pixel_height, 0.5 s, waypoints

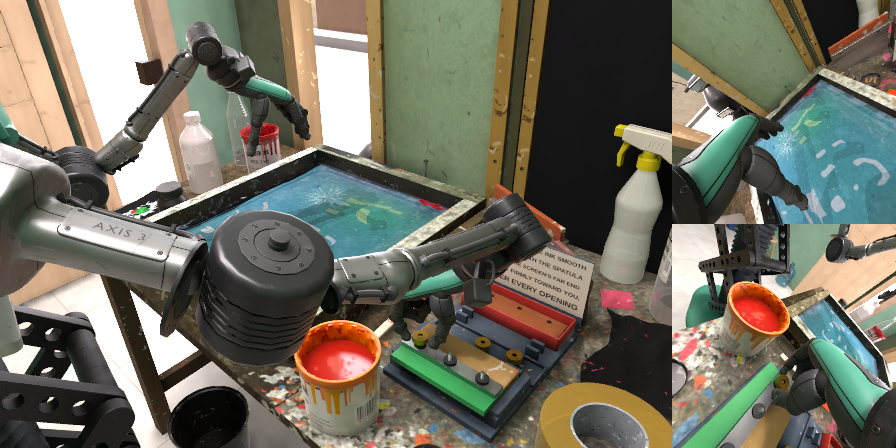R 82 519 554, -2 100 1, -90 -2 44, 12, tips 15 27 124, 15 66 125, 6 43 74, -10 40 66, -21 39 60. L -132 362 929, 0 100 0, -81 0 -59, 96, tips 15 12 123, 21 -106 124, 4 -106 125, -13 -107 122, -28 -104 102. Base. Camera 597, -3 51 86, 100 7 0

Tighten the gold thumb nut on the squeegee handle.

R419336078500500500488t502519495i503481495m500500497r500500497l501500497 B500500500
